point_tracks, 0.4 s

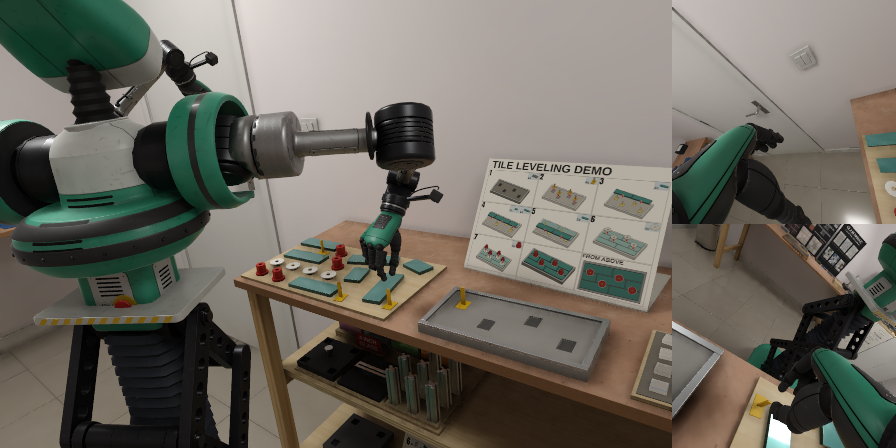R 118 112 1053, 13 93 33, -70 33 -64, 6, tips 15 32 124, 16 62 125, 7 44 74, -10 40 66, -22 39 60. L -361 -287 1323, 13 94 33, -18 35 -92, 96, tips 15 12 123, 21 -106 124, 4 -106 125, -13 -107 122, -28 -104 102. Base. Camera 1412, -13 -93 -33
0: (381.6, 223.2, 1.013)
1: (390.3, 269.8, 1.061)
2: (383.1, 274.3, 1.045)
3: (0.015, 0.032, 0.124)
4: (0.016, 0.062, 0.125)
5: (0.007, 0.044, 0.074)
6: (-0.010, 0.040, 0.066)
7: (-0.022, 0.039, 0.060)
10: (199.8, 80.0, 1.283)
11: (200.4, 126.4, 1.269)
12: (217.8, 120.4, 1.376)
13: (0.015, 0.012, 0.123)
14: (0.021, -0.106, 0.124)
15: (0.004, -0.106, 0.125)
16: (-0.013, -0.107, 0.122)
17: (-0.028, -0.104, 0.102)
base: (0.000, 0.000, 0.000)

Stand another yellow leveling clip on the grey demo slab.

0: (381.0, 224.8, 1.015)
1: (389.6, 271.3, 1.063)
2: (382.7, 275.9, 1.046)
4: (0.015, 0.061, 0.125)
5: (0.006, 0.044, 0.074)
6: (-0.010, 0.040, 0.065)
7: (-0.021, 0.039, 0.060)
10: (199.9, 80.0, 1.283)
11: (200.5, 126.3, 1.269)
12: (217.8, 120.4, 1.376)
